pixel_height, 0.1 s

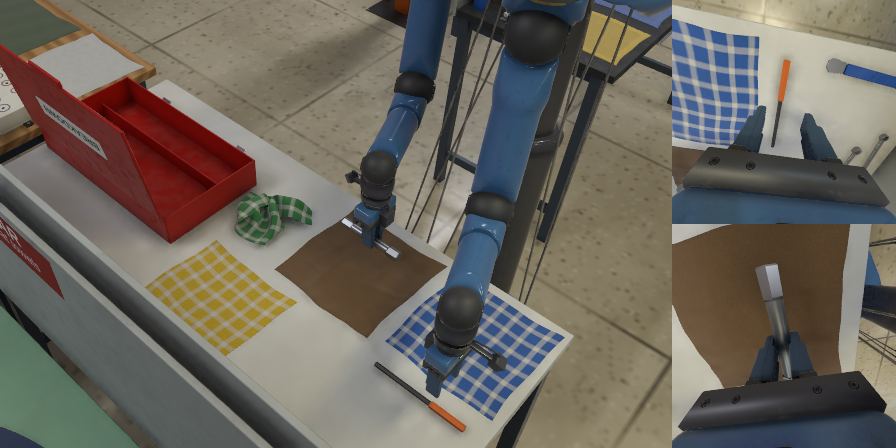R 117 1228 1132, 0 100 0, 67 0 74, 20. L 235 1178 723, 0 100 0, -68 0 -74, 50. Base. Camera 1305, 2 72 69, 100 -3 0

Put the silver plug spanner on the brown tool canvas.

R371240071500500500480 L439380116500500500497 B500500500
